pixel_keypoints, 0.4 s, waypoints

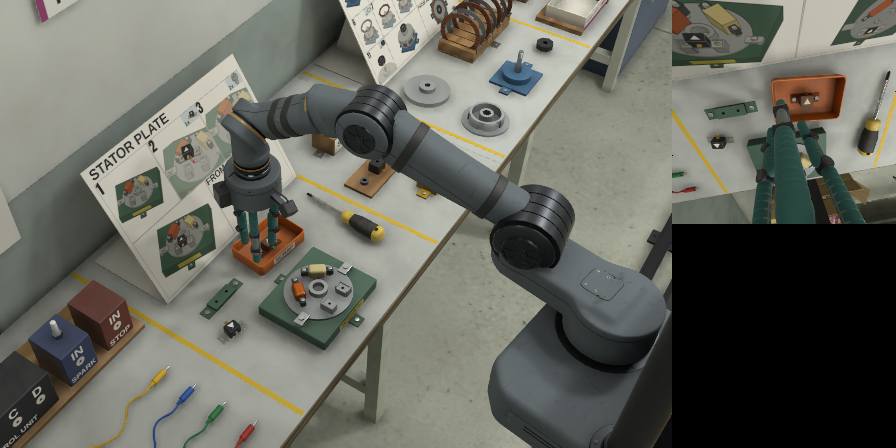R -149 37 1604, -2 68 74, 0 -74 68, 44. Base. Camera 1274, 1 -68 -73

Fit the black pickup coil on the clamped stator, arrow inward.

R407494476422573482401545474
